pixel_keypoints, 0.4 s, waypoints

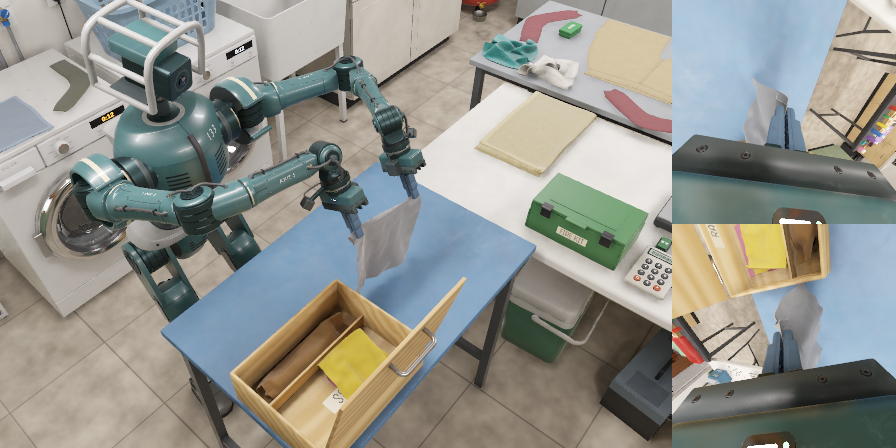R 50 19 1395, 36 82 45, -65 -13 75, 2. L 200 -80 1528, 35 83 44, 66 12 -74, 2. Base. Camera 2084, -4 -70 -72

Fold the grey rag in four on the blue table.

R502447500522512502518510498 L561392500578453502573452498
